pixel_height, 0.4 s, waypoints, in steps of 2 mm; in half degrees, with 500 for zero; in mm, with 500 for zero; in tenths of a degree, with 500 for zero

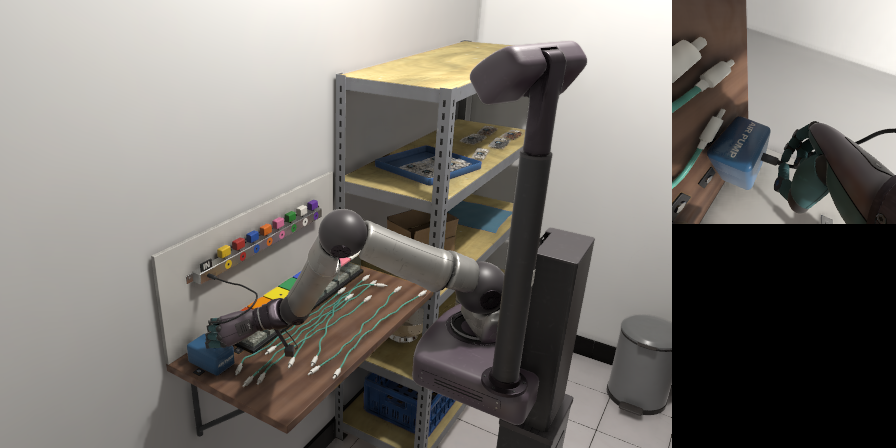R -317 900 1305, -75 38 54, -59 -2 -81, 0, tips 18 38 105, 20 55 107, 6 43 68, -10 41 61, -21 40 54. Base. Camera 1854, 0 41 91, 100 0 0

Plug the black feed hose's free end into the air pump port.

R211335477500500500507t499492500i499509500m500500506r500500505l500499505 B500500500
